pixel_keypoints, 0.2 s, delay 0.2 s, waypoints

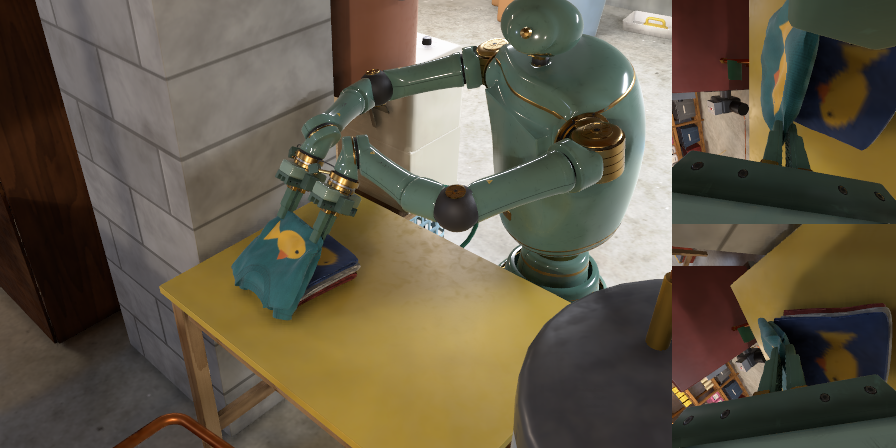R -121 -25 1686, -42 89 18, 69 18 71, 7. L -41 31 1600, -41 89 18, 69 18 70, 6. Base. Camera 1098, -3 -82 -58

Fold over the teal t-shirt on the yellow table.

R472415507448480508454484505 L505451506486523505481522508 B500500500
